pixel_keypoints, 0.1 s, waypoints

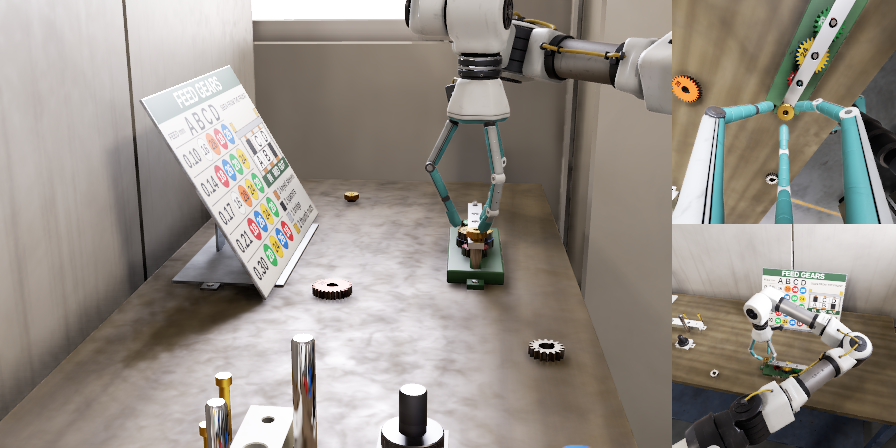R 199 -6 1222, 1 96 28, 98 4 -19, 37, tips 0 -25 200, 22 13 199, -22 13 199. Base. Camera 1324, -1 -96 -28

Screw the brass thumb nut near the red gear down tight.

R643365498621488498659490499t500500500i499501500m500499500 B500501500
